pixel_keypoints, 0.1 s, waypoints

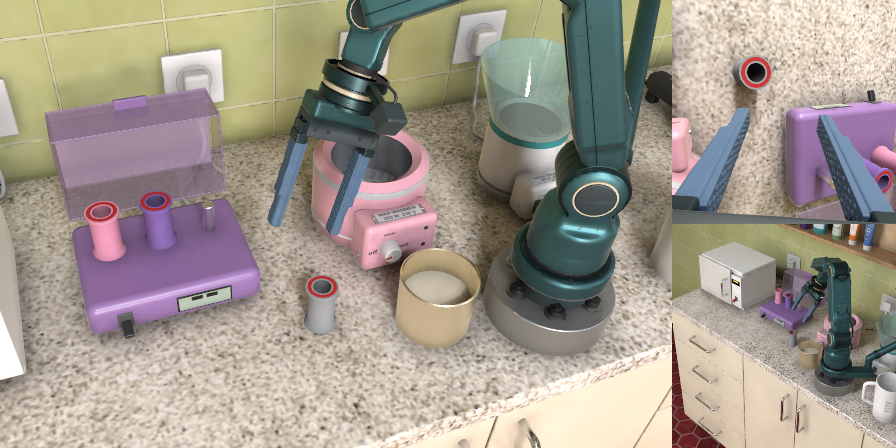R -33 -6 793, -32 87 38, -88 -13 -45, 60. Camera 657, 6 -74 -67

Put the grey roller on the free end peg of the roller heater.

R532356518523528476457485526
